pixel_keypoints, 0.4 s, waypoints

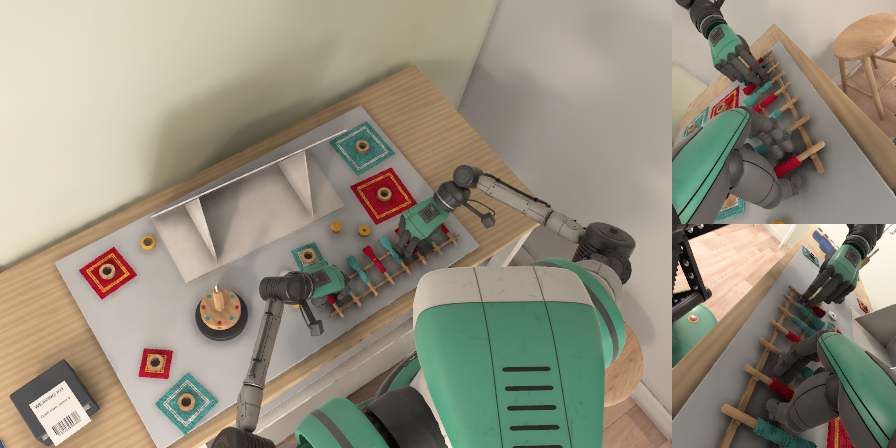R 184 54 1624, -17 53 83, -80 42 -43, 27, tips 15 26 125, 24 68 126, 6 68 125, -10 41 66, -21 39 59. L -12 166 1542, 1 42 91, -83 51 -22, 27, tips 15 -26 124, 24 -68 125, 6 -68 125, -10 -40 66, -21 -39 60. Base. Camera 2261, 8 -47 -88

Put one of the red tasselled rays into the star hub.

R591493502585526503568541501t500500500i500499500m500499500r500500500l500500500 L492582502486617502501602501t500500500i500500500m500501500r500500500l500500500 B500500500
